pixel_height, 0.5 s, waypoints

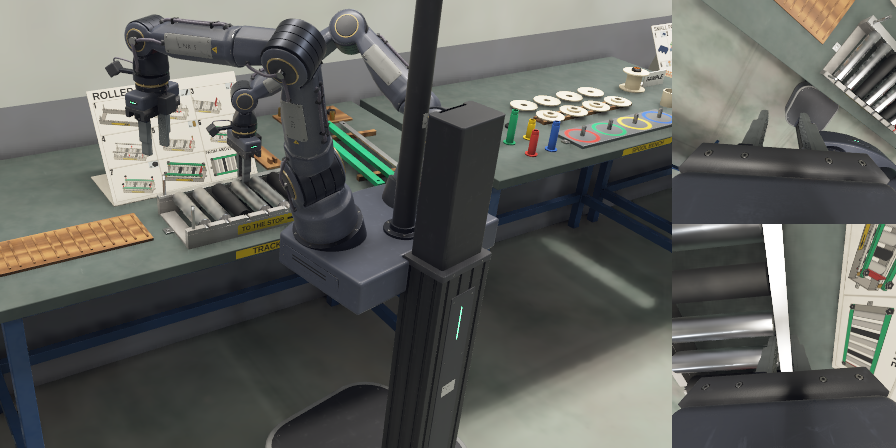R -192 919 1861, 0 100 0, -54 0 84, 17. L -326 649 1435, 0 100 0, 46 0 89, 43. Base. Camera 981, 3 49 87, 100 -6 0

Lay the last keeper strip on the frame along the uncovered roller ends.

R243170076500501500517 L155143332 B500499500
